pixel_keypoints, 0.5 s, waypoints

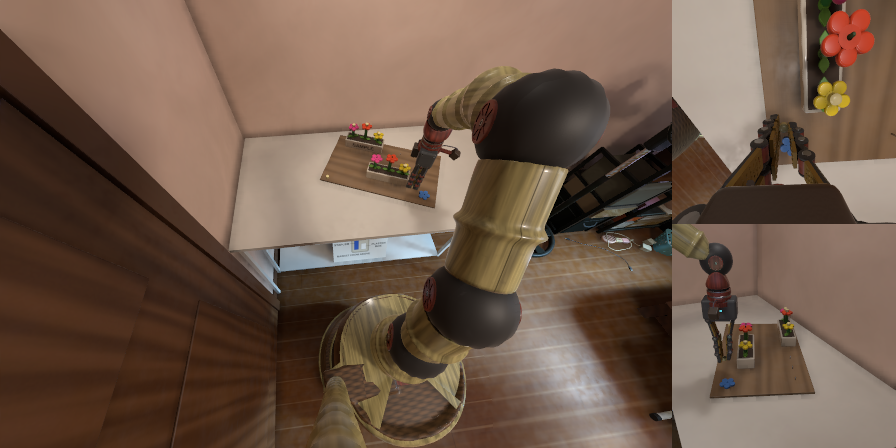R 294 -157 849, 0 51 86, 33 -81 48, 12. Camera 730, 0 -51 -86

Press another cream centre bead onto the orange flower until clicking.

R575353450564399459566393453
